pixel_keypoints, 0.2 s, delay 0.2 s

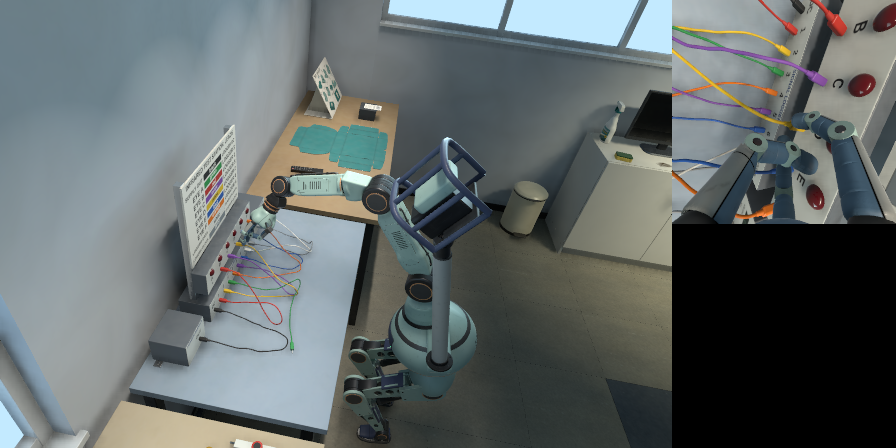R -320 65 1613, -56 78 28, -82 -57 -5, 27, tips 0 27 108, 17 9 146, -17 9 146. Base. Camera 1236, 10 -79 -61

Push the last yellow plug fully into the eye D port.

R429487500415529500409522500t500500499i490495500m510495500
